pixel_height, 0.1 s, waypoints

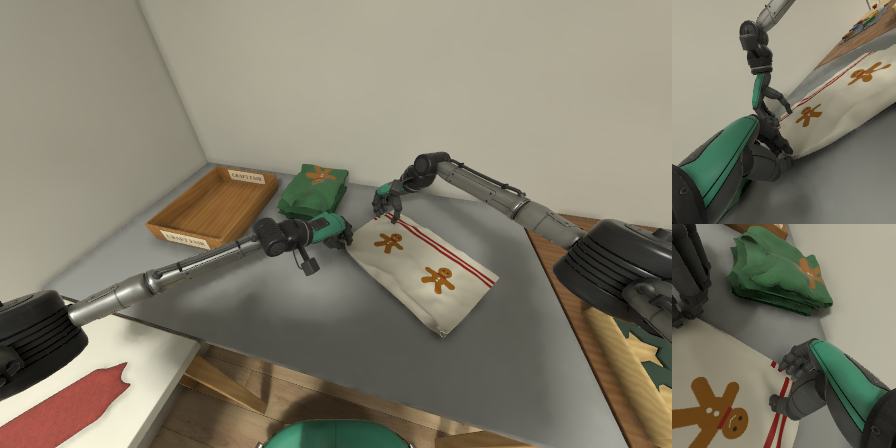R 155 463 508, 7 99 -10, -63 12 77, 40, tips 15 19 124, 21 74 125, 4 74 125, -13 76 122, -27 77 110. L 22 460 396, 36 90 25, -71 43 -55, 0, tips 16 -41 124, 21 -56 126, 4 -56 125, -13 -50 122, -28 -53 110. Base. Head 0 36. Camera 482, 0 70 71, 100 0 0

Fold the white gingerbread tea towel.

R386215018500501500501t500499500i501502500m500501500r500500500l499501500 L341244021501499500501t500498499i500503499r500500500l500500500 B500500500 E499500
